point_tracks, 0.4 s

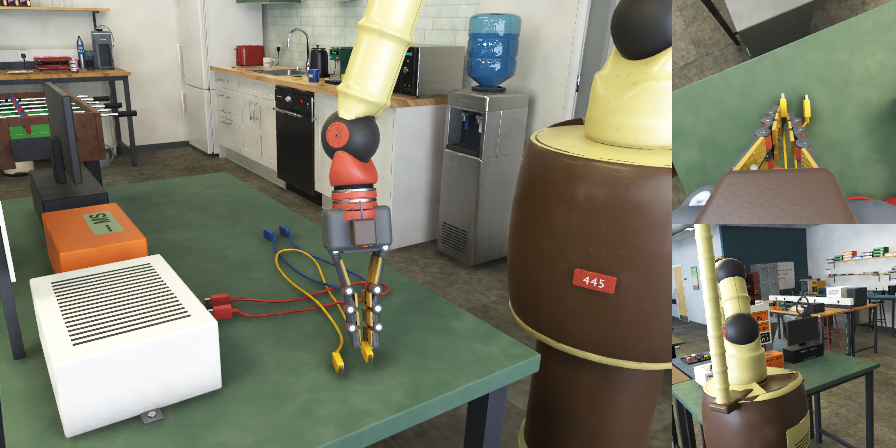R 38 155 815, 6 100 4, -98 7 -21, 9. Base. Camera 457, 1 -94 -33
0: (356.6, 247.9, 0.811)
1: (371.8, 331.1, 0.818)
2: (352.0, 333.3, 0.812)
base: (0.000, 0.000, 0.000)

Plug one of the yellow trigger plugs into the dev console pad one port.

0: (331.4, 229.4, 0.774)
1: (364.8, 306.1, 0.802)
2: (351.1, 310.2, 0.804)
